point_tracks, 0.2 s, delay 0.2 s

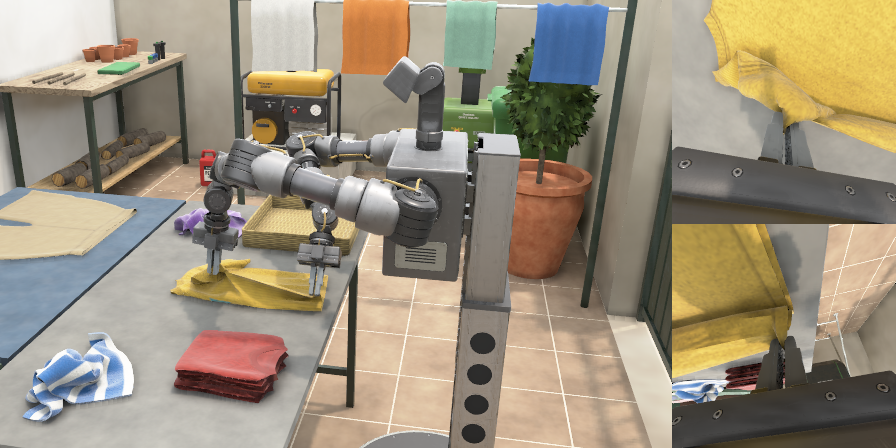R -56 176 1888, -13 94 -31, 98 8 -16, 5. L -330 120 1931, -13 92 38, 97 19 -12, 5. Base. Camera 923, 1 -93 -37
0: (319.9, 246.6, 1.925)
1: (309.1, 289.5, 1.889)
2: (318.2, 290.4, 1.886)
10: (215.4, 226.9, 1.886)
11: (216.7, 268.7, 1.930)
12: (207.7, 266.8, 1.933)
base: (0.000, 0.000, 0.000)

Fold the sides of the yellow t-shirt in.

0: (317.6, 247.9, 1.890)
1: (306.9, 292.4, 1.863)
2: (316.9, 293.4, 1.859)
10: (202.2, 229.6, 1.836)
11: (206.6, 271.4, 1.885)
12: (197.8, 270.0, 1.888)
